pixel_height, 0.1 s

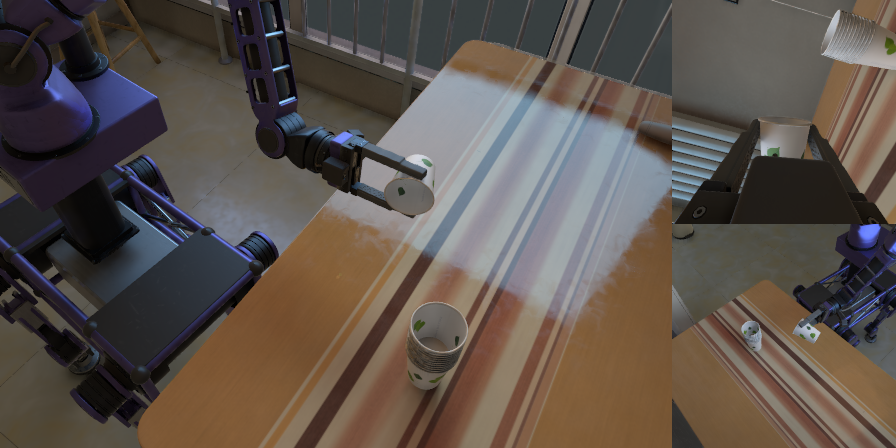R 112 549 515, 83 -4 -56, -7 98 -17, 59. Camera 732, 0 77 64, 100 0 0

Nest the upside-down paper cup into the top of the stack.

R417194203468501513498
